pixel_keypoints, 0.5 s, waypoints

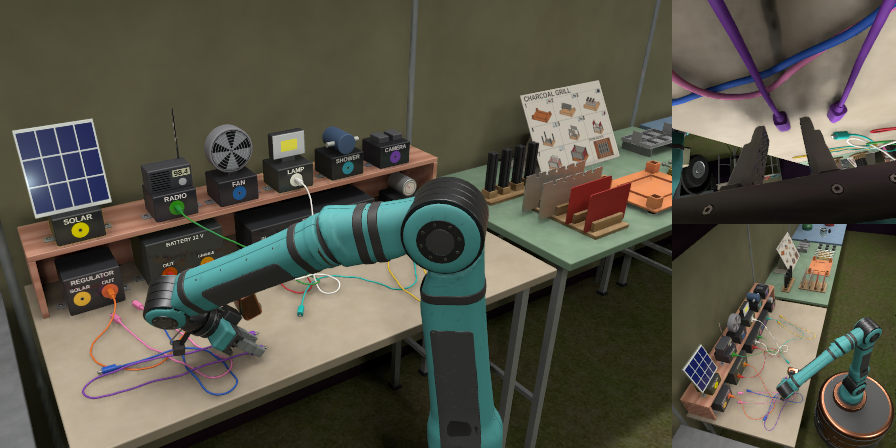R -172 253 1279, 63 48 61, -47 -39 79, 34. Base. Camera 819, -1 -89 -45

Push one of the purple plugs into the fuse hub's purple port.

R376648501421685511416675492 B500500500
